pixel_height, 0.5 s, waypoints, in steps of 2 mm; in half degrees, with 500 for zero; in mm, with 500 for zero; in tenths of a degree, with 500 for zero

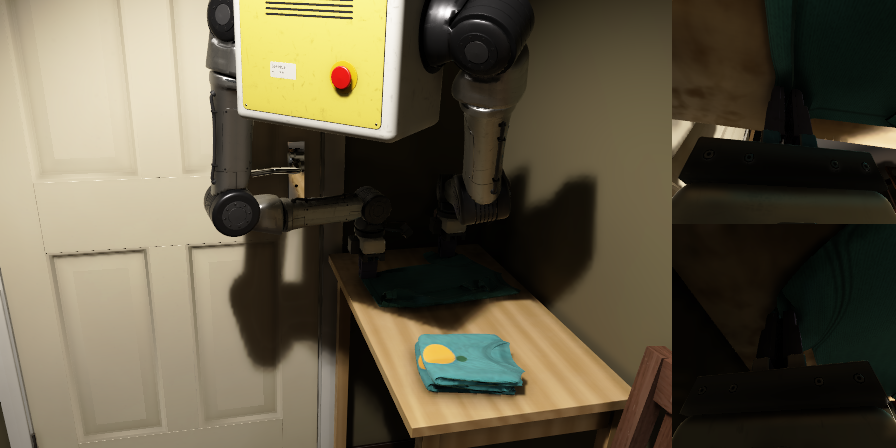R 301 636 1422, 0 100 2, 22 2 -98, 4. L 90 641 1300, 0 100 2, 22 2 -98, 5. Base. Camera 1438, 1 37 93, 100 -2 0

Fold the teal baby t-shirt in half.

R450240420514500503502 L368268405515500503501 B500500500
